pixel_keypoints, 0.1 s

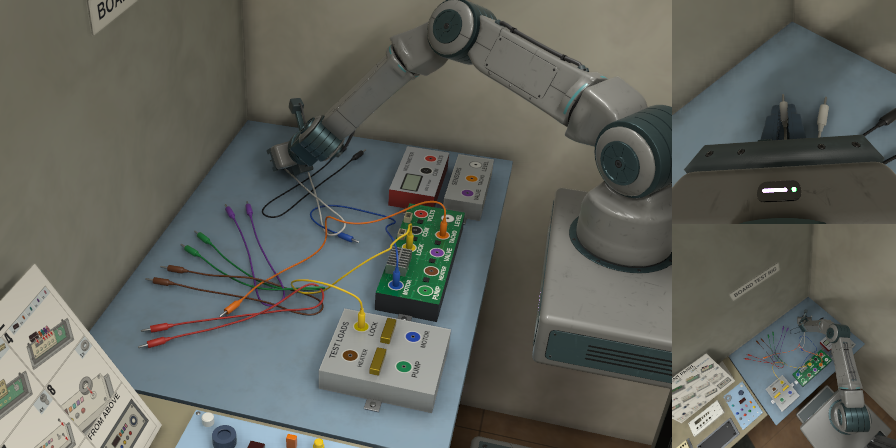R -117 -134 1879, -40 13 91, 86 -28 43, 10. Base. Camera 1008, 1 -81 -58

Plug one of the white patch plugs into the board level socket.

R465383498441403499449398497 B500500500
